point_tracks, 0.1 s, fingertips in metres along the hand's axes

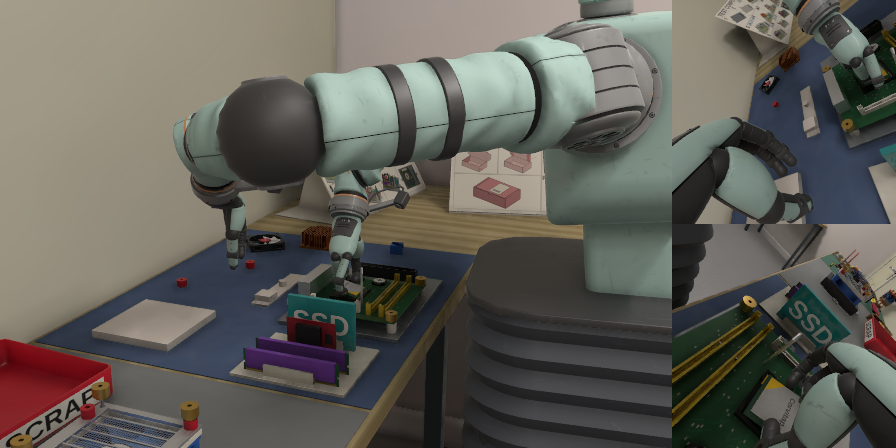R 21 104 1151, 7 96 29, -36 29 -88, 23, tips 14 15 91, 13 64 91, 5 38 53. L -140 44 1012, 1 96 27, 6 27 -96, 28, tips 13 -19 105, 20 -60 106, 6 -59 105. Base. Camera 449, 0 -96 -27
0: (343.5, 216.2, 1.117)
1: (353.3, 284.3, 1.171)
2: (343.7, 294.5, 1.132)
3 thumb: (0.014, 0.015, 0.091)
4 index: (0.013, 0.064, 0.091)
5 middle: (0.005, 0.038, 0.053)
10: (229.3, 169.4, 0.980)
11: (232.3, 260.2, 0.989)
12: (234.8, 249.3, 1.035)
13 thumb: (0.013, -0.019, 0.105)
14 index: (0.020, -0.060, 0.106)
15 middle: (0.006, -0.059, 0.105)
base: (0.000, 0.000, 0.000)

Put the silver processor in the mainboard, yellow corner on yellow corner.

0: (344.1, 217.9, 1.117)
1: (352.2, 287.7, 1.164)
2: (345.9, 294.4, 1.139)
3 thumb: (0.014, 0.023, 0.088)
4 index: (0.014, 0.056, 0.089)
10: (229.4, 169.4, 0.980)
11: (232.4, 260.2, 0.989)
12: (234.9, 249.3, 1.035)
13 thumb: (0.013, -0.018, 0.105)
